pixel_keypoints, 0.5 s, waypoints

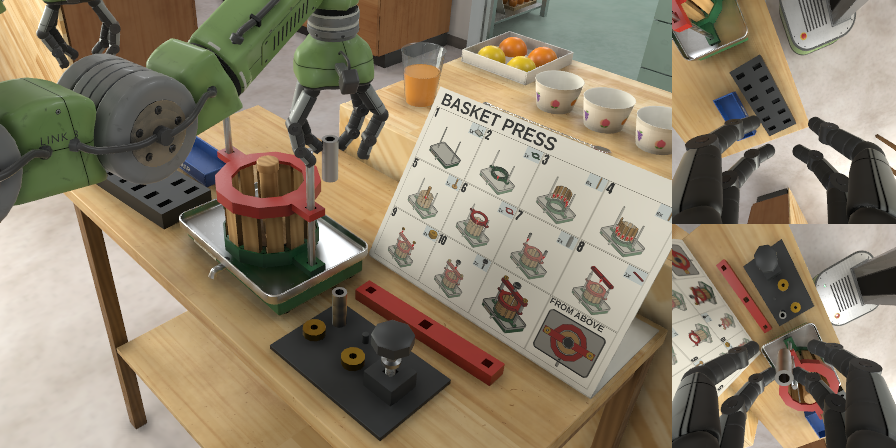R -4 -100 886, 0 81 58, -97 14 -20, 53, tips 19 -35 146, 18 34 147, -18 16 150, -18 -16 150. L -416 -283 1147, -1 82 58, -95 18 -27, 53, tips 18 34 147, 18 -34 147, -18 -18 147, -18 19 147. Base. Camera 728, 1 -81 -58

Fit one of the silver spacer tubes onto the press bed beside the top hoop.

R474176514503306516448320509t500500500i500501500m500486496r500514495 L235140500226248500275241501i500499500m500500500r500500500 B500500500
